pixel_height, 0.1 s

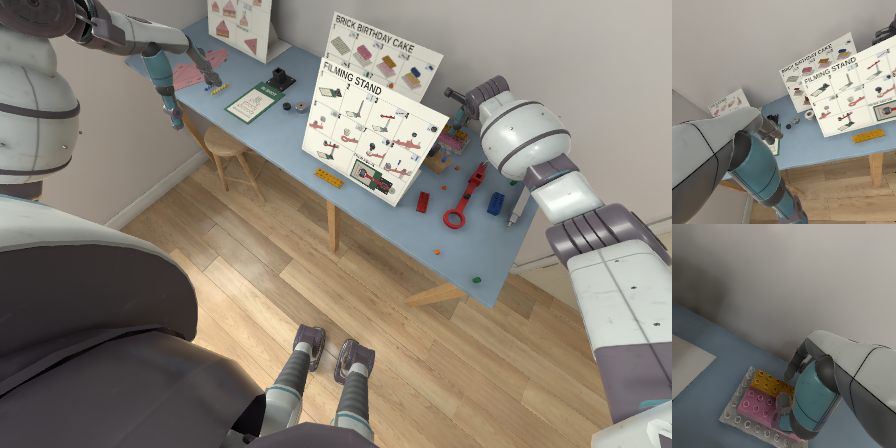R 455 637 683, -6 100 6, 62 -1 78, 13, tips 24 34 134, 26 79 135, 9 55 81. L -306 334 449, 0 100 0, -31 0 -95, 119, tips 21 14 152, 30 -130 154, 6 -130 154. Base. Camera 679, 0 91 41, 100 0 0

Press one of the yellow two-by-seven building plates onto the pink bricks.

R454128042500500500498t500502500i500501500m500499509 L195098344500500500500 B500500500
